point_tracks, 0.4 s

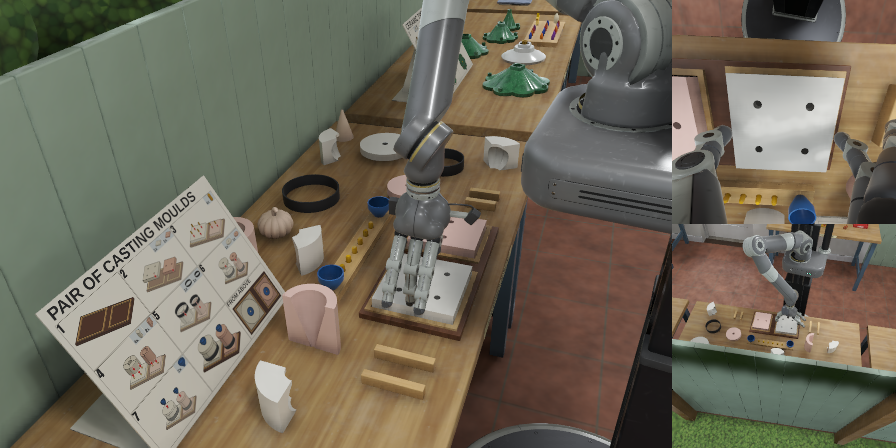R 171 88 1182, 8 83 55, -40 53 -75, 140, tips 0 -83 177, 30 125 156, 0 80 179, -30 124 157. Base. Camera 1619, -7 -84 -54
0: (422.2, 216.8, 1.116)
1: (433.7, 245.2, 1.242)
2: (409.7, 293.6, 1.123)
3: (0.000, -0.083, 0.177)
4: (0.030, 0.125, 0.156)
5: (0.000, 0.080, 0.179)
6: (-0.030, 0.124, 0.157)
base: (0.000, 0.000, 0.000)

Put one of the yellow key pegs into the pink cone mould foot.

0: (417.6, 203.9, 1.120)
1: (431.1, 237.9, 1.233)
2: (403.8, 275.2, 1.140)
3: (0.000, -0.072, 0.176)
4: (0.030, 0.125, 0.157)
5: (0.000, 0.062, 0.178)
